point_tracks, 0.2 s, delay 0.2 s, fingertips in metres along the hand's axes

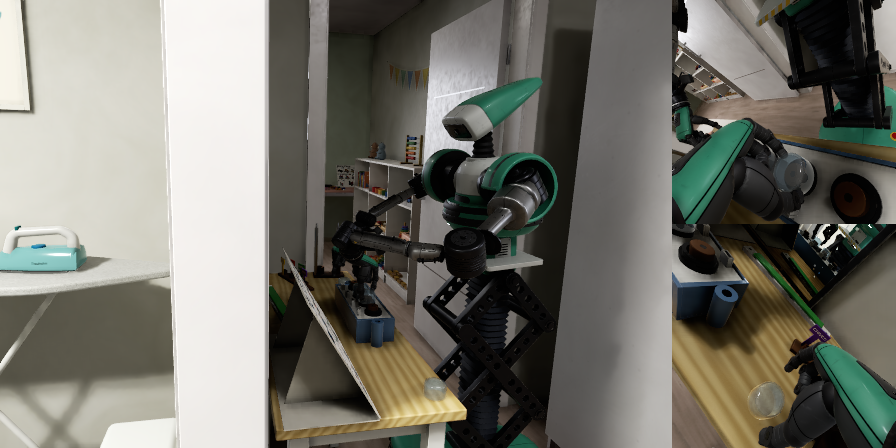R 31 182 1762, -3 98 18, -83 7 -56, 53, tips 15 0 124, 15 93 125, 6 43 74, -10 40 66, -21 39 60. L 93 204 1393, -1 97 22, -57 18 -81, 29, tips 16 -15 124, 16 -73 125, 6 -45 62, -10 -43 56, -22 -42 51. Base. Camera 549, 3 -98 -18
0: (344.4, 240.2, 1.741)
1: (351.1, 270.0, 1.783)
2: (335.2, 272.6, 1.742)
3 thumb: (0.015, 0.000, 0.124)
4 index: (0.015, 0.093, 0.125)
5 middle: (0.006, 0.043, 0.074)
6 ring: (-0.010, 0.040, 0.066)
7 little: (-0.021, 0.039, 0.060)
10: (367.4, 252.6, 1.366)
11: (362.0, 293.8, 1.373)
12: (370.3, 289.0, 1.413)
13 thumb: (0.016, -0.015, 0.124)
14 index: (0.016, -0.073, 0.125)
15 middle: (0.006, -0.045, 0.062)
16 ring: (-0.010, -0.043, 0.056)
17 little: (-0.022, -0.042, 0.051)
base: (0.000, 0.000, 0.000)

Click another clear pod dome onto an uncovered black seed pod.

0: (344.3, 240.2, 1.741)
1: (351.0, 270.0, 1.783)
2: (335.1, 272.6, 1.742)
3 thumb: (0.015, 0.001, 0.124)
5 middle: (0.006, 0.044, 0.074)
10: (367.5, 258.7, 1.371)
11: (363.1, 299.0, 1.382)
12: (368.8, 295.8, 1.410)
13 thumb: (0.017, -0.045, 0.118)
14 index: (0.019, -0.044, 0.116)
15 middle: (0.006, -0.044, 0.063)
17 little: (-0.021, -0.041, 0.051)
